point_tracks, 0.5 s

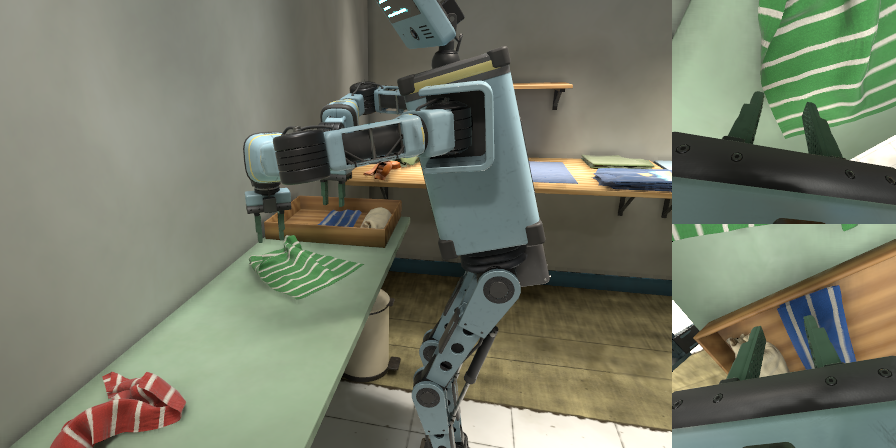R -7 -69 1481, 3 95 32, -89 -11 43, 44. L -170 32 1246, 3 95 32, 97 -11 23, 44. Base. Camera 548, -3 -95 -32
0: (331.2, 162.5, 1.442)
1: (341.9, 201.7, 1.467)
2: (323.4, 199.8, 1.495)
10: (266.3, 190.7, 1.208)
11: (282.1, 234.0, 1.253)
12: (257.5, 236.7, 1.239)
base: (0.000, 0.000, 0.000)

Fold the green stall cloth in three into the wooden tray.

0: (330.5, 169.7, 1.398)
1: (341.5, 210.2, 1.421)
2: (322.8, 207.9, 1.451)
10: (265.8, 198.4, 1.192)
11: (281.5, 243.6, 1.226)
12: (257.2, 243.2, 1.234)
